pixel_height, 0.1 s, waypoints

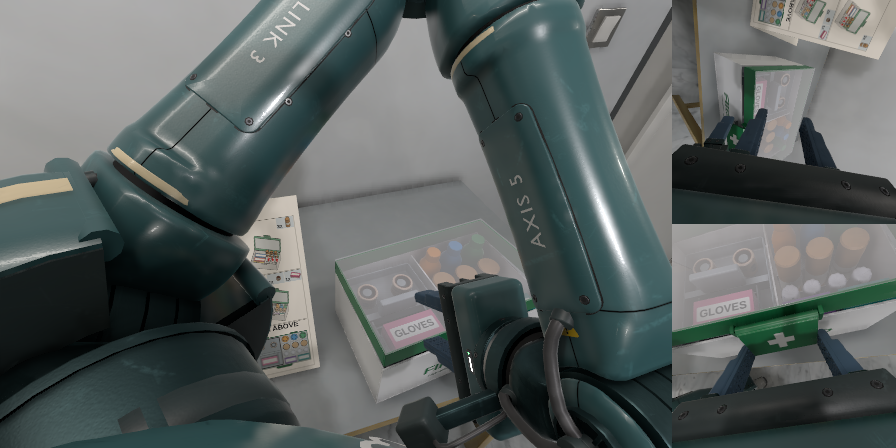R 217 449 231, -23 76 61, 93 0 35, 78. L 105 314 196, -19 69 70, -18 -72 67, 42. Base. Head 48 41. Camera 563, 0 66 75, 100 0 0

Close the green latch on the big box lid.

R485351114495501498495 L431320249 B500500500 E498500
